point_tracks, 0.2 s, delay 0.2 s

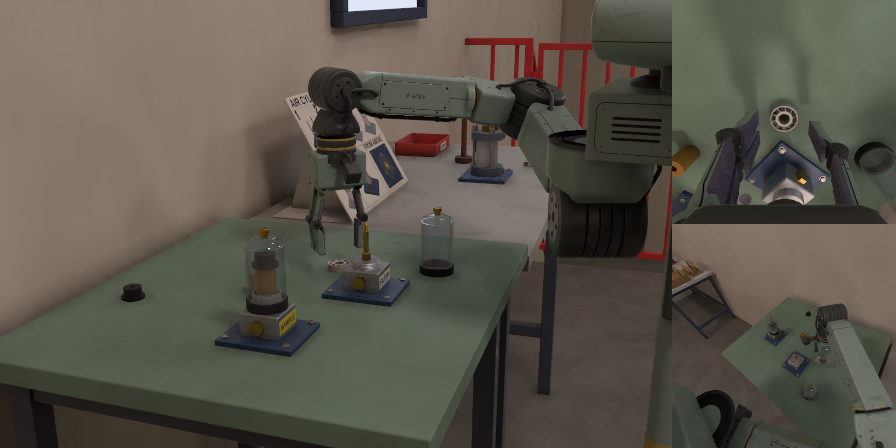R 4 26 1296, 2 96 27, 95 -11 30, 58. Base. Camera 434, -2 -96 -28
0: (335.9, 167.2, 1.263)
1: (315.0, 241.2, 1.284)
2: (359.6, 235.8, 1.307)
base: (0.000, 0.000, 0.000)

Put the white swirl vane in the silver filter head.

0: (336.4, 185.0, 1.272)
1: (317.9, 257.9, 1.295)
2: (357.7, 252.8, 1.316)
